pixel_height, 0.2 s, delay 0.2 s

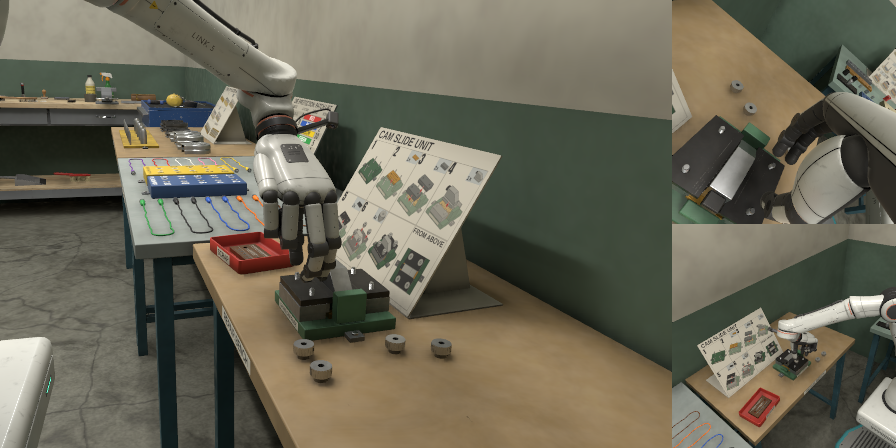R -33 288 838, 0 100 1, 43 1 -90, 50, tips 21 28 177, 34 99 178, 9 100 178, -14 57 94, -30 56 85. Base. Camera 389, 1 26 97, 100 -4 0

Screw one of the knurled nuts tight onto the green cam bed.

R305266100500489500487t500507500i500497500m500497500r500501500l500500499 B500500500
